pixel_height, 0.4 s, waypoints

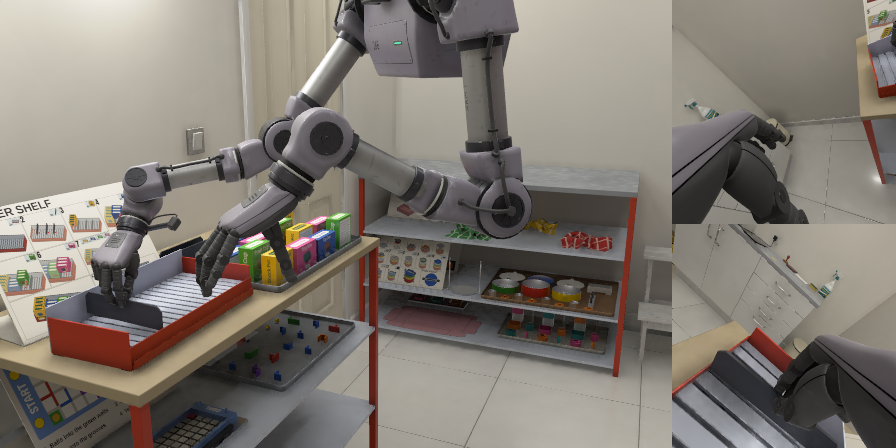R -442 460 1214, -5 100 -5, -30 -7 -95, 0, tips 15 39 124, 21 54 125, 5 52 125, -12 43 56, -28 40 51. L -125 289 839, 0 100 0, 97 0 25, 96, tips 15 12 123, 26 -105 124, 5 -106 125, -16 -106 122, -40 -102 103. Base. Camera 558, 0 25 97, 100 1 0

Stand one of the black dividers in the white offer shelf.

R121303087500500499500t502515494i499491497m500493497r500500500l500500500 L248277268 B500500500
